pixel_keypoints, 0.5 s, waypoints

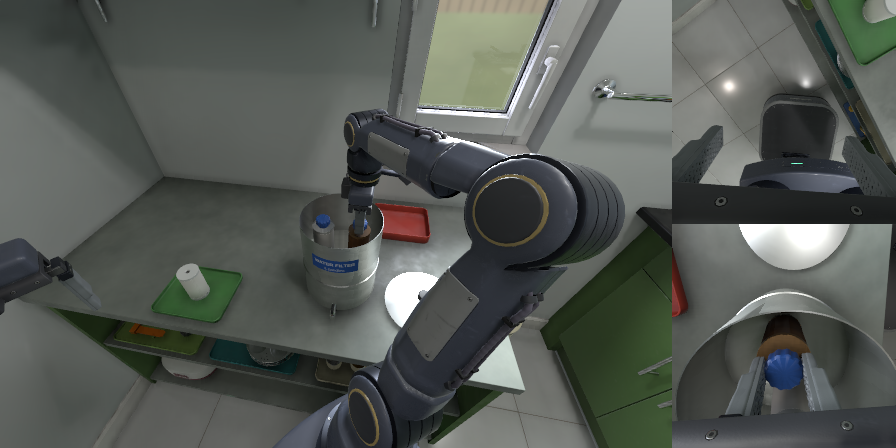R 58 -2 626, 0 75 67, -19 65 -73, 32. L -400 139 354, 0 74 67, 74 -45 50, 110. Base. Head -43 42. Camera 652, 0 -74 -67

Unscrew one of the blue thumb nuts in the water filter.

R527433501520489494527506508 L128570501 B500500500
